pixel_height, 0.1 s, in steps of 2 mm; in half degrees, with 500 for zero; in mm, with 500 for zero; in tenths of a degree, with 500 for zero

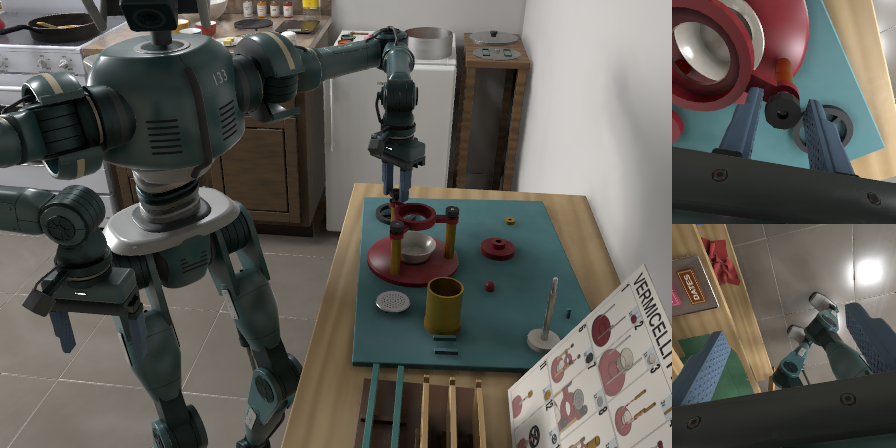R -333 594 690, -1 100 -1, -99 -1 13, 96. L 118 616 1189, 0 100 0, -67 0 75, 35. Base. Camera 1608, -1 50 86, 100 1 0

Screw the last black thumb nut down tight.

R103345507 L395191496500483500484 B500500500
